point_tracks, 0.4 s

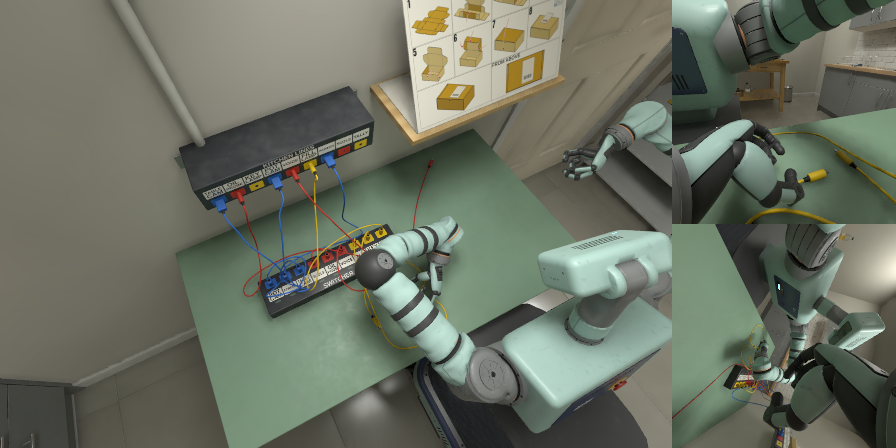R 590 -153 884, -82 6 57, -25 86 -45, 13, tips 15 22 90, 14 58 91, 5 37 63. L 219 205 954, -65 60 47, -42 -80 43, 13, tips 14 -21 90, 14 -57 91, 5 -37 62. Base. Camera 1806, -3 -47 -88
0: (619.9, 156.8, 0.815)
1: (559.9, 159.8, 0.891)
2: (560.6, 169.6, 0.876)
3: (0.015, 0.022, 0.090)
4: (0.014, 0.058, 0.091)
5: (0.005, 0.037, 0.063)
10: (446.8, 272.9, 0.898)
11: (409.6, 290.2, 0.961)
12: (415.7, 300.6, 0.947)
13: (0.014, -0.021, 0.090)
14: (0.014, -0.057, 0.091)
15: (0.005, -0.037, 0.062)
base: (0.000, 0.000, 0.000)

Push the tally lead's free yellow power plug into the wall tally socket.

0: (619.8, 156.8, 0.815)
1: (559.9, 159.7, 0.891)
2: (560.5, 169.6, 0.876)
3: (0.014, 0.021, 0.090)
10: (441.1, 276.4, 0.904)
11: (404.5, 293.3, 0.967)
12: (410.4, 303.7, 0.953)
